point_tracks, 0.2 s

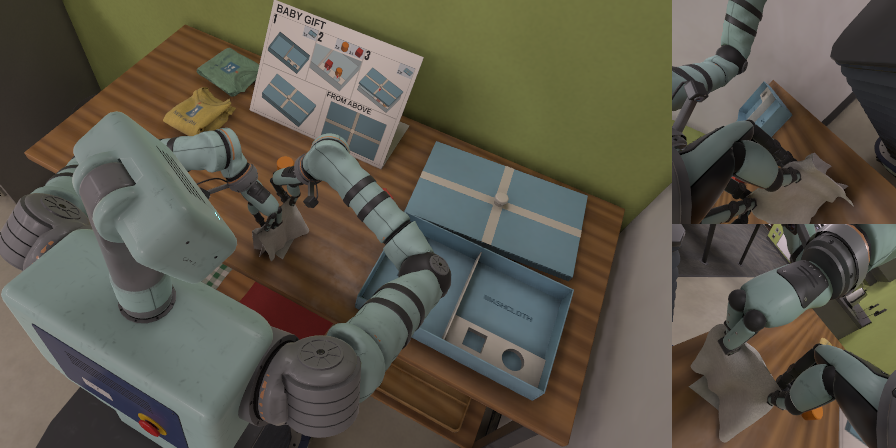R -109 -53 1082, -2 57 82, -90 -37 23, 0, tips 12 28 105, 17 40 105, 4 40 104. L -147 4 1041, -2 57 82, -90 -37 23, 0, tips 12 -28 105, 18 -39 104, 6 -41 106. Base. Camera 994, 7 -55 -83
0: (282.4, 163.2, 0.983)
1: (290.0, 200.7, 1.080)
2: (282.2, 197.5, 1.084)
3: (0.012, 0.028, 0.105)
4: (0.017, 0.040, 0.105)
5: (0.004, 0.040, 0.104)
10: (261.1, 189.9, 0.942)
11: (262.8, 223.2, 1.043)
12: (270.9, 226.6, 1.038)
13: (0.012, -0.028, 0.105)
14: (0.018, -0.039, 0.104)
15: (0.006, -0.041, 0.106)
base: (0.000, 0.000, 0.000)

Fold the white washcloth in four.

0: (277.4, 163.2, 0.992)
1: (286.4, 200.7, 1.087)
2: (278.6, 197.7, 1.092)
3: (0.015, 0.051, 0.096)
4: (0.016, 0.027, 0.099)
5: (0.004, 0.036, 0.102)
10: (256.2, 189.7, 0.952)
11: (259.6, 223.1, 1.052)
12: (267.5, 226.4, 1.047)
13: (0.015, -0.051, 0.096)
14: (0.016, -0.027, 0.099)
15: (0.004, -0.033, 0.102)
